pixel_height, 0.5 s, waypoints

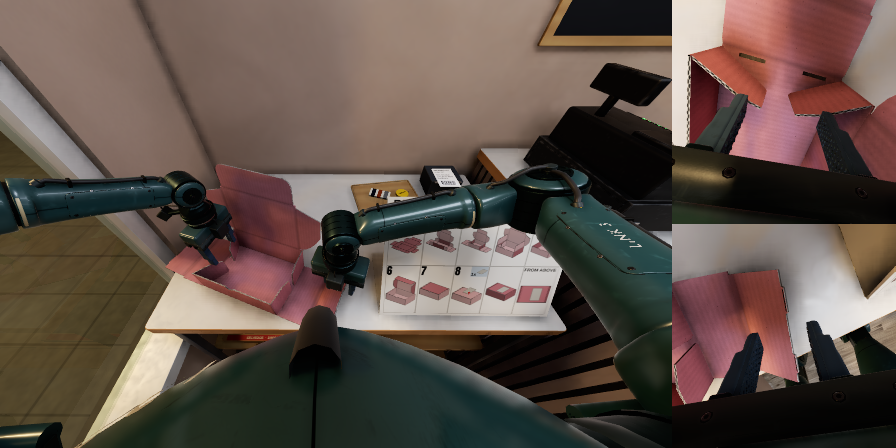R 10 490 257, 1 100 6, 95 1 -31, 44. L -309 491 367, -1 100 3, 30 -3 95, 69. Base. Head -4 47. Camera 575, 0 73 68, 100 0 0

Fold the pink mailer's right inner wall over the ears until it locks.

R340285085 L221248084498500499499 B500500500
